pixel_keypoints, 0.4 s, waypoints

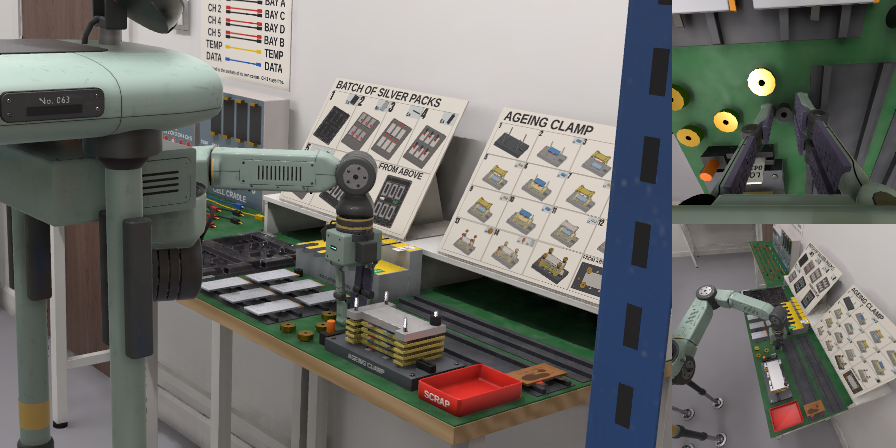R 26 153 1938, -4 97 24, 82 -10 56, 24. Base. Camera 1424, 4 -97 -23

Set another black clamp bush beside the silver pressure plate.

R517530500507632502521628498 B500500500
